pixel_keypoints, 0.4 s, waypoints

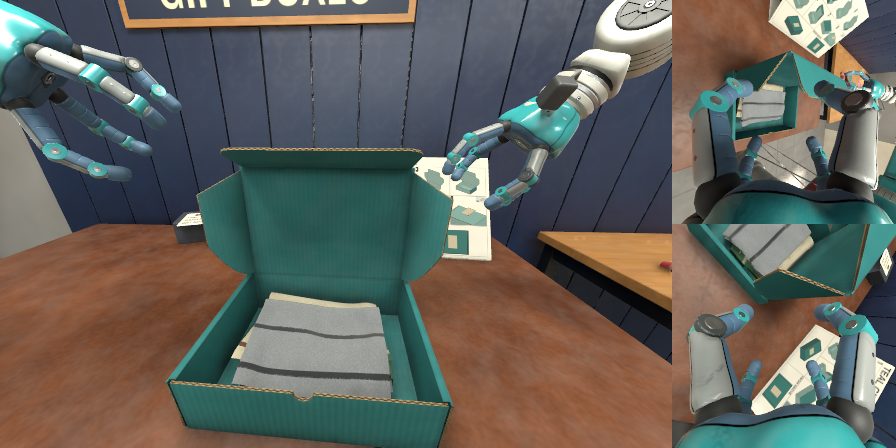R 206 -57 335, -56 70 44, 1 -53 85, 86, tips 0 -50 123, 50 0 123, 0 50 123, -49 0 123. L -214 -100 252, 64 45 62, 29 -89 34, 85, tips 0 49 123, 50 0 123, 0 -49 123, -50 0 123. Base. Head 0 22. Camera 333, 0 -93 -37

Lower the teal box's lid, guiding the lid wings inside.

R709341522653471508617429519t500500500i500500500m500500500r499500500 L177244670342345627284429556t500500500i500500500m500500500r500500500 B500500500
